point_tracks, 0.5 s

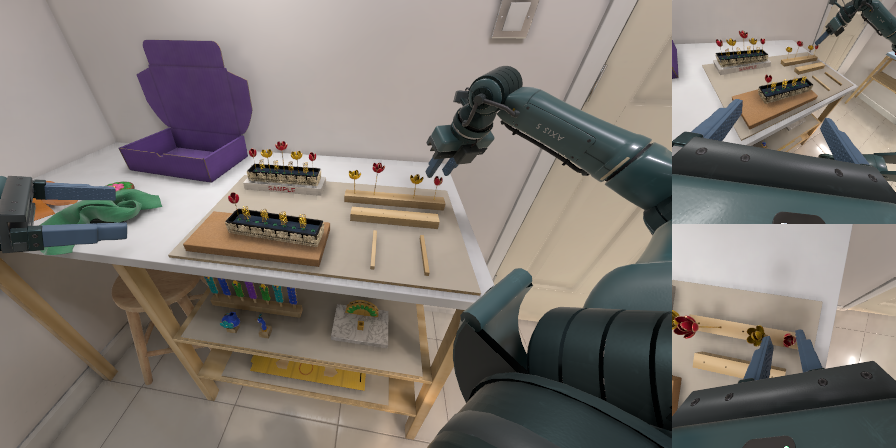R 239 -124 625, -9 45 89, 98 -14 17, 33. L -317 -19 377, 71 -5 70, 63 47 -62, 110. Base. Head -35 37. Camera 1184, 0 -80 -60
0: (465.0, 130.8, 0.518)
1: (427.5, 170.7, 0.620)
2: (448.2, 168.4, 0.629)
10: (-34.6, 210.7, 0.293)
11: (114.8, 232.3, 0.336)
12: (104.0, 191.2, 0.417)
base: (0.000, 0.000, 0.000)
head: (-0.616, 0.644)

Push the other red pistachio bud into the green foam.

0: (462.8, 144.5, 0.535)
1: (426.9, 181.0, 0.638)
2: (447.0, 178.8, 0.647)
10: (-34.6, 210.7, 0.293)
11: (114.8, 232.3, 0.337)
12: (104.0, 191.2, 0.417)
